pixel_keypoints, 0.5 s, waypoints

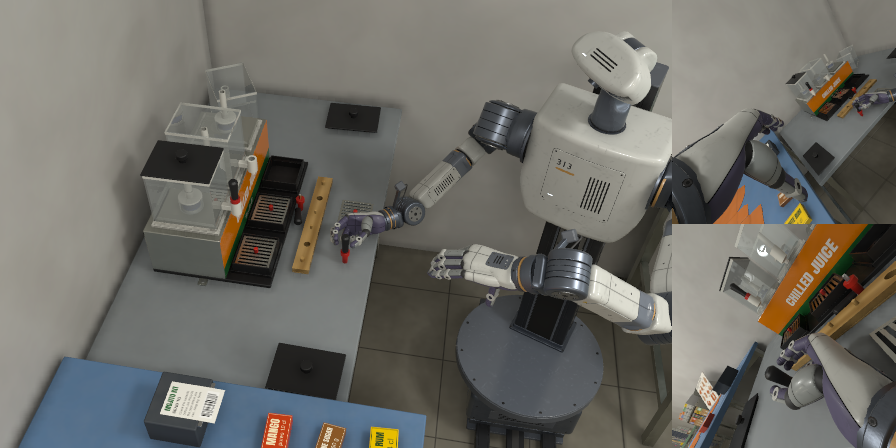R 24 45 1947, -42 62 -66, -91 -27 33, 32, tips 15 23 125, 23 71 126, 7 70 125, -10 40 62, -22 39 58. L 238 107 1368, -31 50 81, 80 60 -7, 96, tips 15 12 123, 21 -106 124, 4 -106 125, -13 -107 122, -28 -104 102. Base. Camera 1527, 1 -68 -73

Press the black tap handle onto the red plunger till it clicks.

R527464482516508482501502481t500500500i500500500m500501500r500500504l500500502 L658539500 B500500500
